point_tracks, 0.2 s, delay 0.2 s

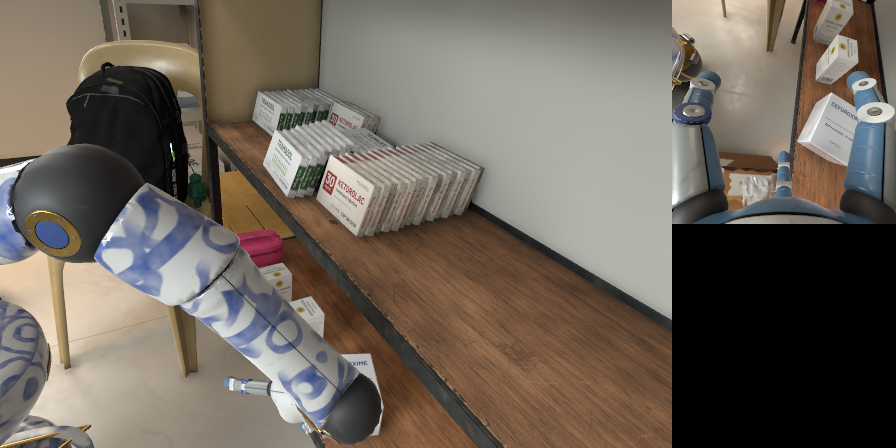R -83 248 709, -38 21 90, 92 9 37, 142, tips 0 -82 147, 71 41 147, -71 41 147. Camera 732, 6 -87 -48
0: (306.8, 389.5, 0.601)
1: (230.6, 381.9, 0.679)
2: (329.8, 377.6, 0.739)
3: (0.000, -0.082, 0.147)
4: (0.071, 0.041, 0.147)
5: (-0.071, 0.041, 0.147)

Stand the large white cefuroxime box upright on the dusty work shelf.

0: (342.0, 412.3, 0.601)
1: (273.0, 412.4, 0.692)
2: (368.5, 378.9, 0.738)
